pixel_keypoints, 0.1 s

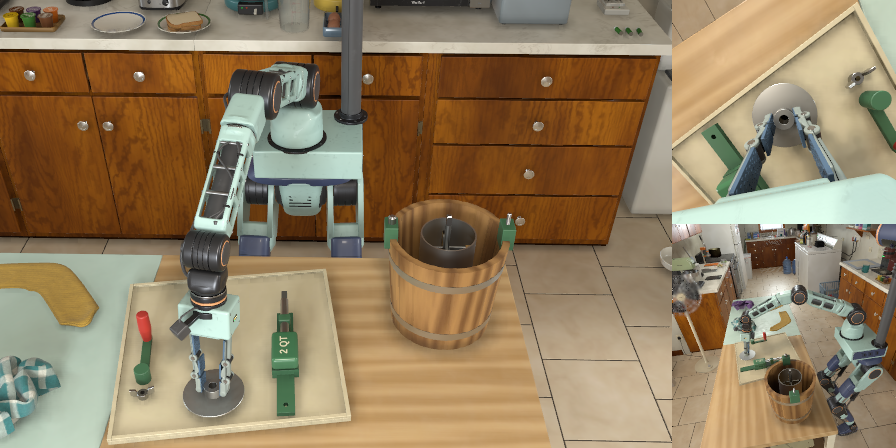R -230 294 1382, -4 89 46, -97 -14 18, 33. Base. Camera 1117, 0 -80 -60

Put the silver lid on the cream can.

R374649497381729499371727495 B500500500
